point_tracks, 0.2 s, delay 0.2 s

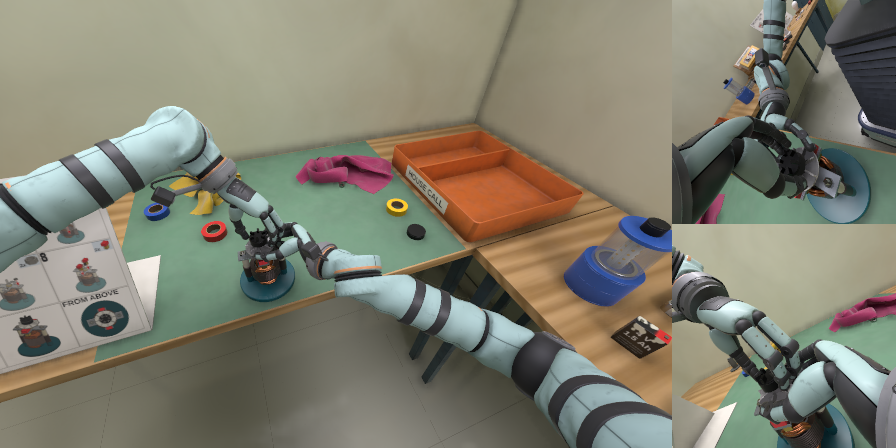R -138 37 529, -97 17 17, 1 -69 73, 27, tips 12 11 104, 13 65 106, 5 37 61. L -143 24 518, -2 73 68, -98 -15 13, 40, tips 13 -13 104, 20 -66 105, 5 -66 106. Base. Camera 508, 2 -73 -69
0: (322.8, 232.0, 0.509)
1: (259.1, 252.2, 0.512)
2: (264.0, 233.7, 0.546)
3: (0.012, 0.011, 0.104)
4: (0.013, 0.065, 0.106)
5: (0.005, 0.037, 0.061)
10: (244.5, 182.1, 0.436)
11: (242.4, 233.5, 0.522)
12: (273.0, 238.6, 0.514)
13: (0.013, -0.013, 0.104)
14: (0.020, -0.066, 0.105)
15: (0.005, -0.066, 0.106)
base: (0.000, 0.000, 0.000)

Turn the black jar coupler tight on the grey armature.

0: (322.5, 232.1, 0.509)
1: (258.9, 251.8, 0.513)
2: (263.6, 234.1, 0.546)
3: (0.012, 0.013, 0.104)
4: (0.013, 0.066, 0.106)
5: (0.005, 0.037, 0.060)
10: (244.0, 182.1, 0.436)
11: (240.6, 241.7, 0.507)
12: (272.2, 230.5, 0.530)
